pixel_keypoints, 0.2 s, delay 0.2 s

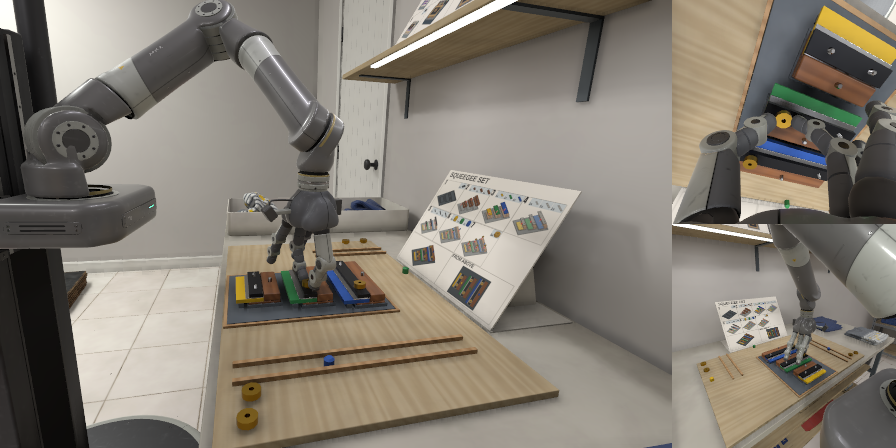R -54 102 721, -7 96 27, -56 -26 78, 19, tips 0 -22 176, 30 110 168, 0 20 179, -30 110 168. Base. Camera 341, 4 -97 -23

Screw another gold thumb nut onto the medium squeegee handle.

R474488499474578506470571493t500503499i500500500m500494499r500500500 B500500500
